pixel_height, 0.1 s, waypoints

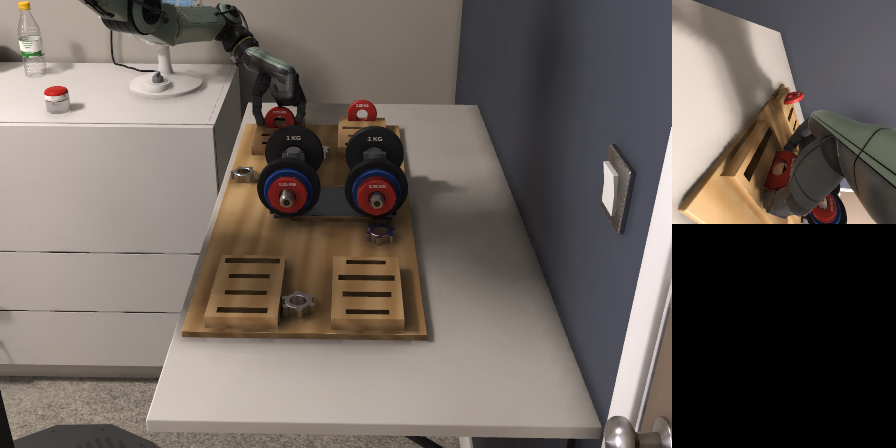R -126 682 1756, 5 79 -61, 100 -7 -2, 46, tips 19 11 149, 19 100 150, 8 53 89, -13 48 79. Base. Camera 738, 0 48 88, 100 -1 0

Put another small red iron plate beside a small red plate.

R279116056499500500495t500505500i500498500m500500500r500500500 B500500500
